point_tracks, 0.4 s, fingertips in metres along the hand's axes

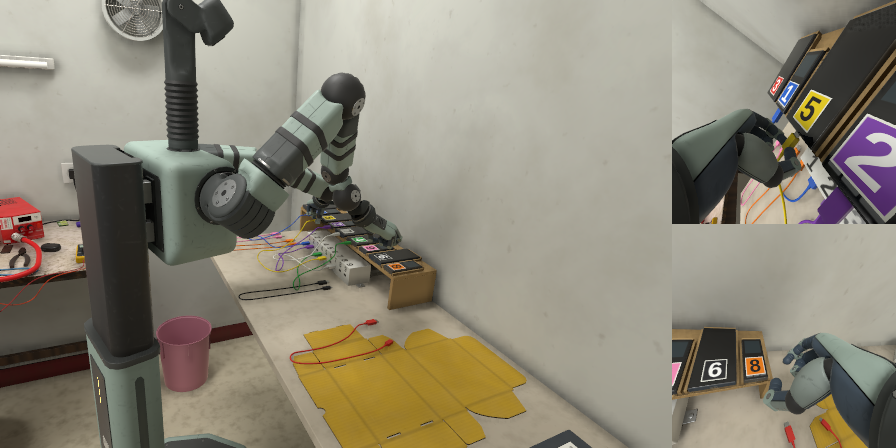R 131 55 1209, 4 66 75, 97 15 -19, 14, tips 14 21 91, 14 59 92, 6 36 62, -8 33 55. L -80 -7 1624, -20 88 42, 35 47 -81, 1, tips 16 -29 90, 15 -48 92, 5 -38 53, -9 -36 47. Base. Camera 647, 8 -94 -33
0: (384.4, 213.4, 1.119)
1: (376.4, 242.0, 1.212)
2: (388.7, 244.0, 1.206)
3 thumb: (0.014, 0.021, 0.091)
4 index: (0.014, 0.059, 0.092)
5 middle: (0.006, 0.036, 0.062)
6 ring: (-0.008, 0.033, 0.055)
10: (319.4, 191.4, 1.573)
11: (314.4, 222.4, 1.616)
12: (312.6, 219.8, 1.633)
13 thumb: (0.016, -0.029, 0.090)
14 index: (0.015, -0.048, 0.092)
15 middle: (0.005, -0.038, 0.053)
16 ring: (-0.009, -0.036, 0.047)
base: (0.000, 0.000, 0.000)

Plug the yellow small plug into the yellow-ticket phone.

0: (384.7, 213.6, 1.120)
1: (376.6, 242.2, 1.213)
2: (388.9, 244.2, 1.206)
3 thumb: (0.014, 0.020, 0.091)
5 middle: (0.006, 0.036, 0.061)
10: (319.5, 191.7, 1.573)
11: (314.4, 222.7, 1.616)
12: (312.7, 220.2, 1.632)
13 thumb: (0.017, -0.042, 0.084)
14 index: (0.018, -0.034, 0.082)
